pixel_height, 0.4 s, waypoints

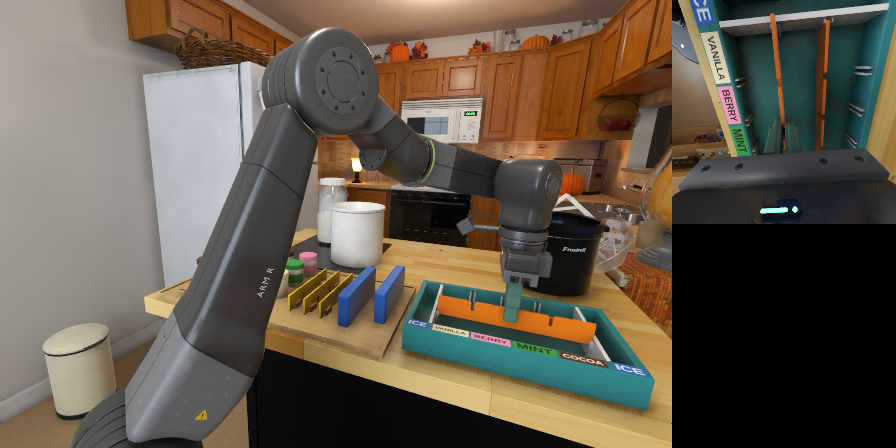R 305 268 516, 0 100 1, 40 0 92, 3. Base. Camera 337, 0 22 98, 100 -2 0

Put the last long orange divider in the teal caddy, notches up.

R509316061500500500497 B500500500
